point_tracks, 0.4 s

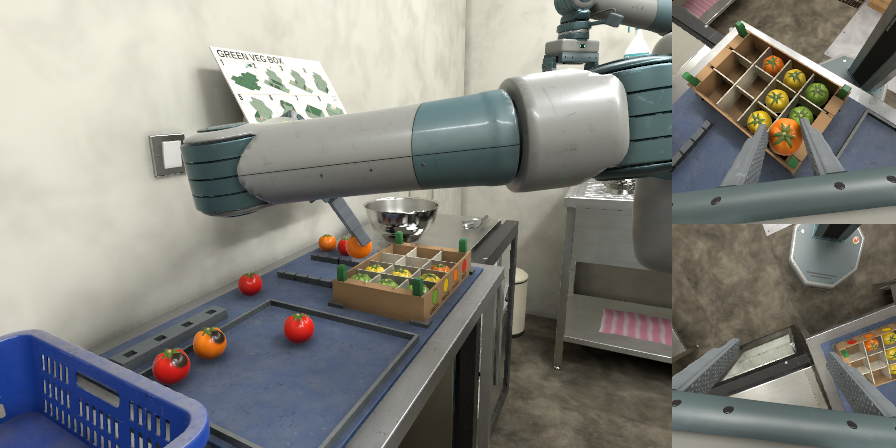R 548 -256 1012, 5 97 24, -89 15 -43, 128. L 51 24 906, 56 77 31, 21 22 -95, 48. Base. Camera 405, -5 -97 -24
0: (570.2, 61.4, 0.983)
1: (585.8, 113.7, 1.044)
2: (544.8, 116.5, 0.980)
10: (327.3, 189.5, 0.869)
11: (363.4, 238.6, 0.874)
12: (354.9, 230.6, 0.939)
base: (0.000, 0.000, 0.000)

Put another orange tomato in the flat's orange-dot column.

0: (570.3, 61.5, 0.983)
1: (585.9, 113.8, 1.044)
2: (544.9, 116.5, 0.980)
10: (354.7, 190.6, 0.967)
11: (386.8, 234.8, 0.973)
12: (377.5, 227.9, 1.037)
